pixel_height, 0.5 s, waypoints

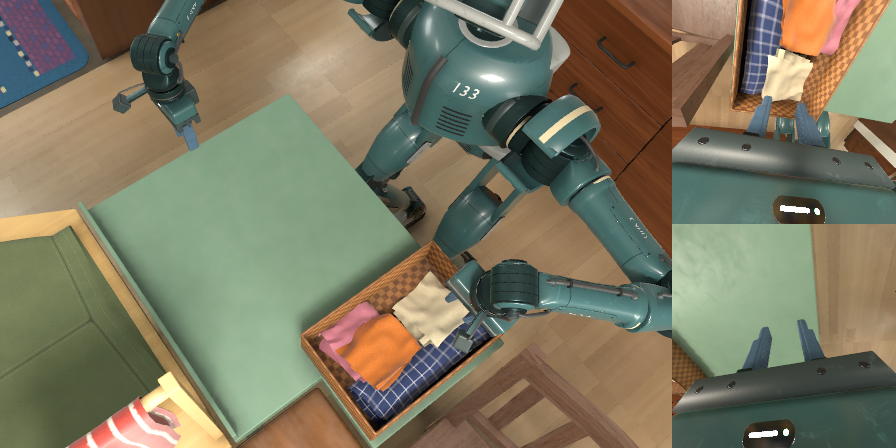R -245 1090 684, 12 98 -15, -59 19 78, 37. L 254 1035 330, -12 98 17, -66 -21 72, 34. Base. Camera 1212, 4 91 42, 100 -4 0

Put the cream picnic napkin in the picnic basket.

R185126149504500503512 L432277210488504492516 B500500500
